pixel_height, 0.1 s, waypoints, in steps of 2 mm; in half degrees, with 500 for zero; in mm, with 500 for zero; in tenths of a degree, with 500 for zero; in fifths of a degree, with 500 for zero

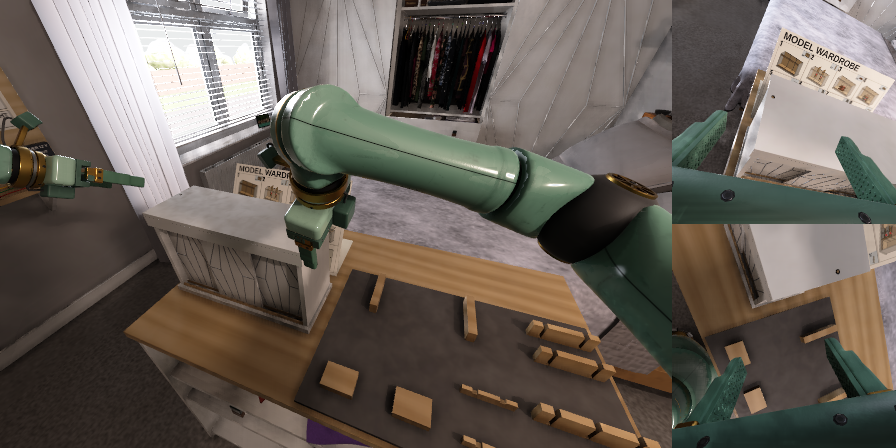R -22 263 340, -2 93 37, 39 -33 86, 80. L -463 240 509, 40 54 74, 91 -19 -36, 110. Base. Head 0 34. Camera 1379, 0 56 83, 100 0 0

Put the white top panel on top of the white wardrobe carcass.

done
